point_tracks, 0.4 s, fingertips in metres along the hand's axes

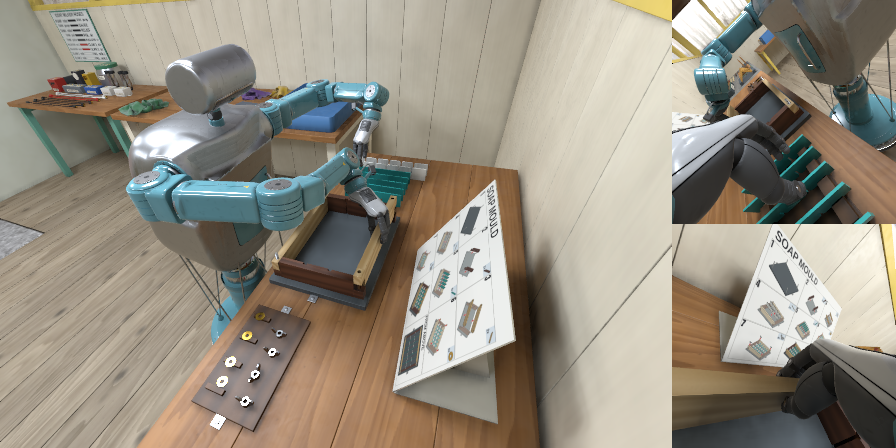R 126 27 873, 23 85 47, 44 34 -83, 8, tips -4 37 121, 23 52 125, 3 68 129. L 94 -238 1131, 6 75 66, 41 -62 66, 45, tips 15 -17 125, 21 -76 125, 4 -77 125. Base. Camera 660, -7 -78 -63
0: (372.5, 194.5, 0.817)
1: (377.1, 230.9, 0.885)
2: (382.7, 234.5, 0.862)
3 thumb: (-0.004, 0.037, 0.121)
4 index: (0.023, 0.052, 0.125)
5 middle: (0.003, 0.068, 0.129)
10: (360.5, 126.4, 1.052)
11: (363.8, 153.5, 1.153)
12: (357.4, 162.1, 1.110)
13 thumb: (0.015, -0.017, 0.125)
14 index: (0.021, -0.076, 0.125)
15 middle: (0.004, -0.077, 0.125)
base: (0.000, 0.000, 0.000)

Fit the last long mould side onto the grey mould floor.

0: (371.7, 195.1, 0.819)
1: (377.0, 231.9, 0.883)
2: (381.1, 234.5, 0.866)
3 thumb: (0.015, 0.069, 0.109)
4 index: (0.020, 0.039, 0.119)
5 middle: (0.004, 0.048, 0.120)
10: (360.6, 126.5, 1.052)
11: (363.9, 153.6, 1.153)
12: (357.5, 162.2, 1.110)
